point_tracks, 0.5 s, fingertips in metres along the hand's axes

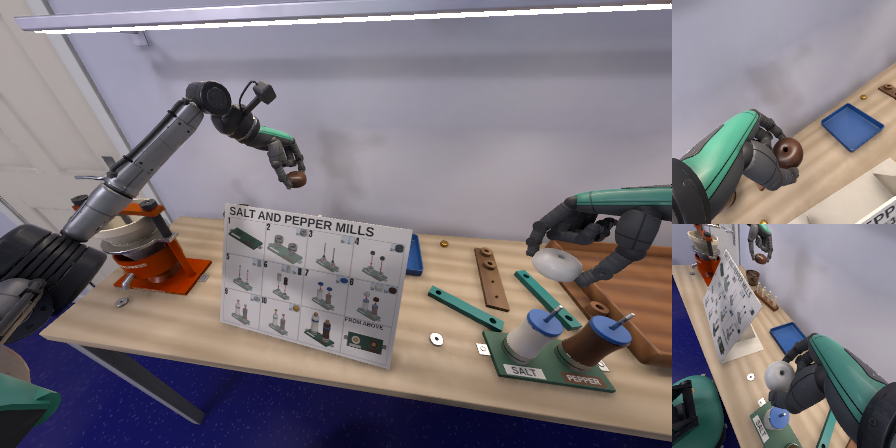R 311 52 314, -28 85 45, -45 -53 72, 29, tips 15 16 124, 15 76 125, 7 45 63, -10 43 56, -22 42 50. L -97 -111 535, 33 82 46, -38 57 -73, 29, tips 14 -16 124, 15 -74 126, 6 -45 63, -10 -43 56, -22 -42 51. Base. Camera 506, -2 -80 -61
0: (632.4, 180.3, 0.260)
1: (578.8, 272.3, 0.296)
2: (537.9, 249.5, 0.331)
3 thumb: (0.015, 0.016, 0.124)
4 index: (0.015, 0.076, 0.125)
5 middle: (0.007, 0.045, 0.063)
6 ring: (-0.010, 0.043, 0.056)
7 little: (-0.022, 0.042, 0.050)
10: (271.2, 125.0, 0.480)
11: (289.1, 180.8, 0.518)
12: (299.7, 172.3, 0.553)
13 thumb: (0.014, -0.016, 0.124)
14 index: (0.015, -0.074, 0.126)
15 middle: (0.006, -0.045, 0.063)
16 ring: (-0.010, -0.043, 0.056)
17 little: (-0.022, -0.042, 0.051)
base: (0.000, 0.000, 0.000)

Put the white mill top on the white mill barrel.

0: (631.5, 180.1, 0.260)
1: (571.4, 268.3, 0.302)
2: (543.0, 252.4, 0.326)
3 thumb: (0.016, 0.032, 0.122)
4 index: (0.017, 0.059, 0.122)
7 little: (-0.021, 0.042, 0.050)
10: (271.0, 125.1, 0.480)
11: (290.7, 179.4, 0.523)
12: (298.0, 173.5, 0.548)
13 thumb: (0.015, -0.032, 0.121)
14 index: (0.017, -0.058, 0.122)
16 ring: (-0.011, -0.043, 0.056)
base: (0.003, -0.099, 0.051)
